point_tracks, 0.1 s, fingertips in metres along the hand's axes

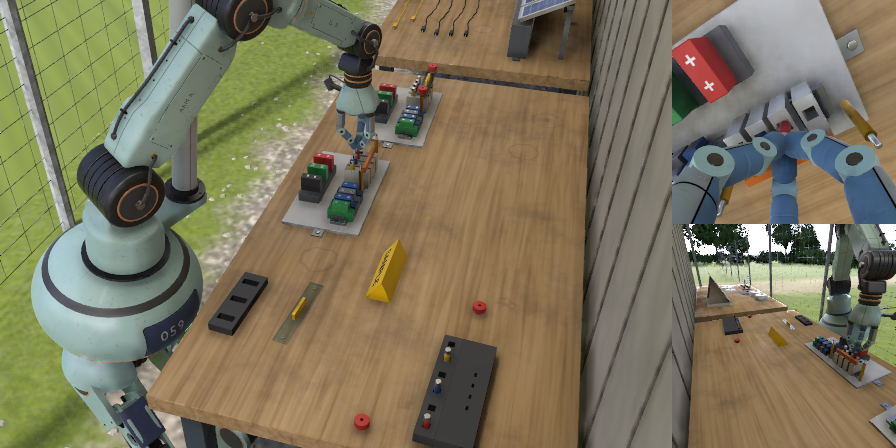R 48 -184 1643, 1 79 61, 97 -15 19, 0, tips 0 -6 147, 6 4 146, -6 4 147. Base. Camera 935, 0 -80 -60
0: (356.8, 93.9, 1.570)
1: (352.0, 142.3, 1.641)
2: (360.5, 141.1, 1.645)
3 thumb: (0.000, -0.006, 0.147)
4 index: (0.006, 0.004, 0.146)
5 middle: (-0.006, 0.004, 0.147)
base: (0.000, 0.000, 0.000)

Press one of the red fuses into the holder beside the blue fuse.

0: (357.4, 99.8, 1.579)
1: (351.8, 147.8, 1.649)
2: (361.4, 146.5, 1.654)
3 thumb: (0.000, 0.007, 0.140)
4 index: (-0.008, -0.005, 0.137)
5 middle: (0.010, -0.006, 0.136)
